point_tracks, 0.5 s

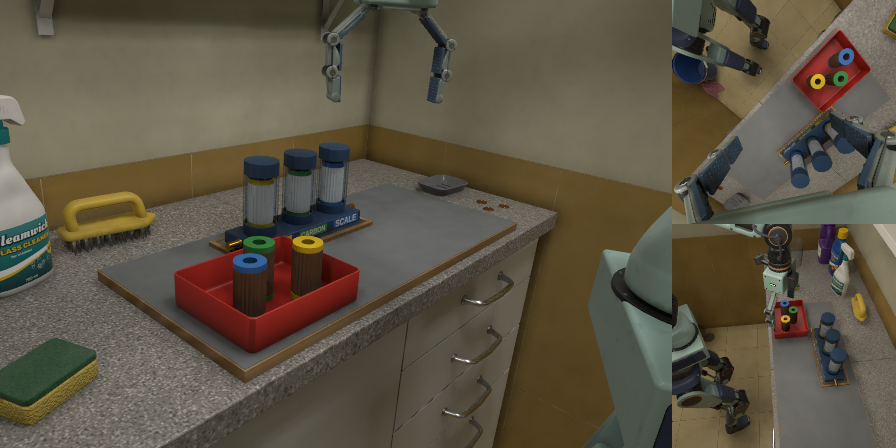R 68 -168 751, -6 93 36, -95 6 -32, 138. Base. Camera 1268, 7 -93 -36
0: (393.3, 6.5, 0.708)
1: (435.6, 101.1, 0.776)
2: (329.7, 99.7, 0.726)
base: (0.000, 0.000, 0.000)

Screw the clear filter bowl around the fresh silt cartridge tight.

done
